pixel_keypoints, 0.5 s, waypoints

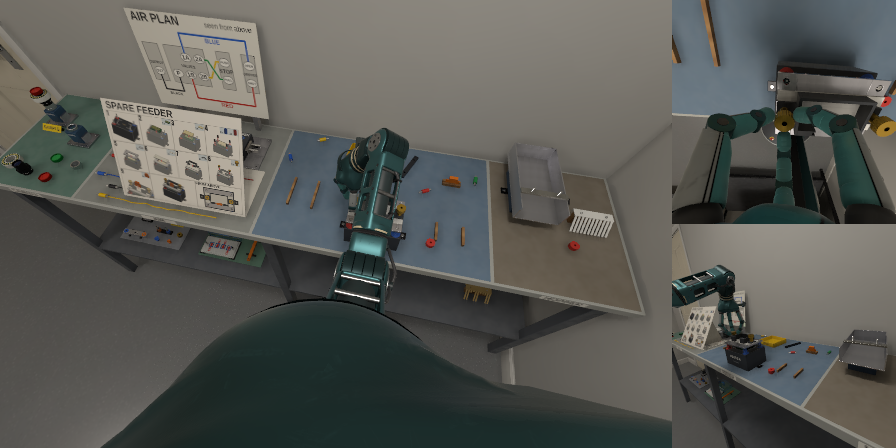R 49 -67 835, 1 52 86, 79 53 -32, 27, tips 0 -22 152, 19 11 152, -19 11 152. Base. Camera 1688, 0 -52 -86

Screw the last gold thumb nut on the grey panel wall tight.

R520417500510462489524459512t500503501i495498500m504498500 B499500500
